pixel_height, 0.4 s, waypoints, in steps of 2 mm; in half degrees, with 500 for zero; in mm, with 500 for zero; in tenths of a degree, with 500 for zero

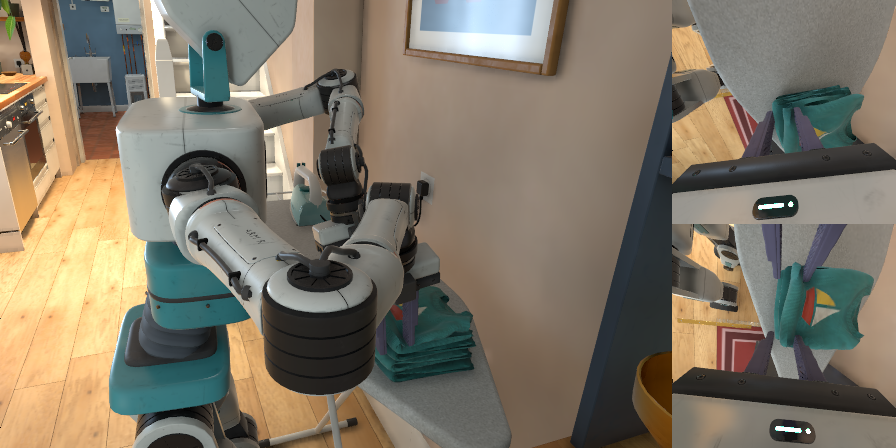R 104 473 670, 10 97 22, 94 -17 29, 37. L 67 473 781, 22 97 -10, 92 -17 35, 37. Base. Camera 1434, 1 38 93, 100 -2 0

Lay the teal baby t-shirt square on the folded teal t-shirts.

R398324494499499503500 L370289494499500502500 B500500500
